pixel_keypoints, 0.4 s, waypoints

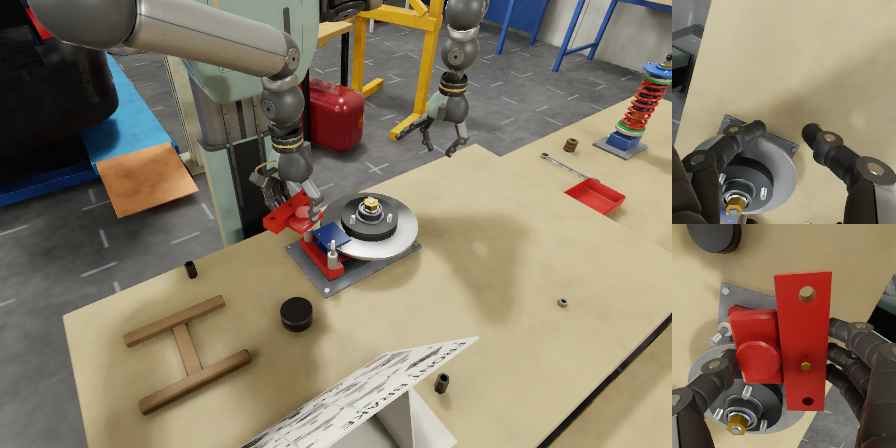R -85 -34 839, 4 77 63, -80 -35 48, 72, tips 0 -47 145, 23 42 147, 0 42 147, -23 42 147. L 259 -189 980, 0 73 68, 84 37 -40, 31, tips 0 25 145, 23 -102 129, 0 -23 147, -23 -103 129. Base. Camera 707, 1 -74 -67

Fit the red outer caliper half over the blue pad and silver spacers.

R470404497494473527458475479t500534493i500480497m500479497r500480497 L611318500613391499592380502t500500500i500500500m500500500r500499500 B500500500
